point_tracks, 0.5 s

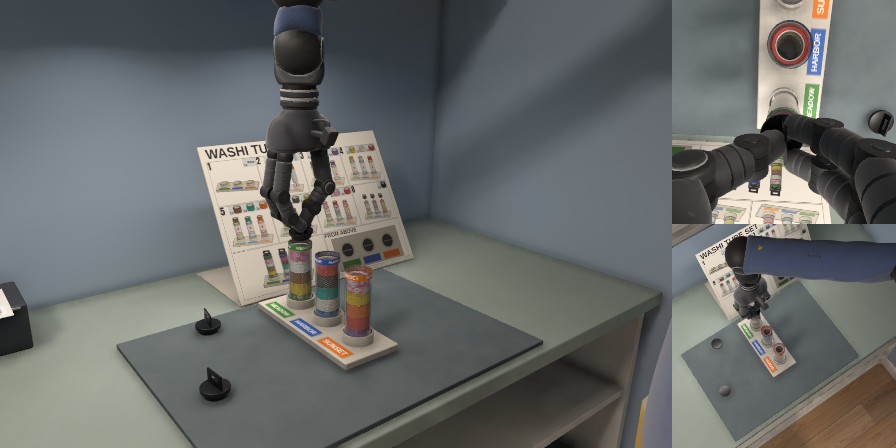R -59 -12 942, -1 96 29, -80 17 -57, 0, tips 0 -9 176, 15 9 178, -15 11 178. Base. Camera 442, 1 -96 -29
0: (298.8, 142.8, 0.907)
1: (304.3, 214.8, 0.948)
2: (294.1, 216.7, 0.936)
3: (0.000, -0.009, 0.176)
4: (0.015, 0.009, 0.178)
5: (-0.015, 0.011, 0.178)
base: (0.000, 0.000, 0.000)

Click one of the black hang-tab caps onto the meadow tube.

0: (297.3, 147.1, 0.908)
1: (303.0, 218.9, 0.948)
2: (292.4, 220.7, 0.938)
3: (0.000, 0.003, 0.170)
4: (0.015, -0.002, 0.174)
5: (-0.015, 0.001, 0.174)
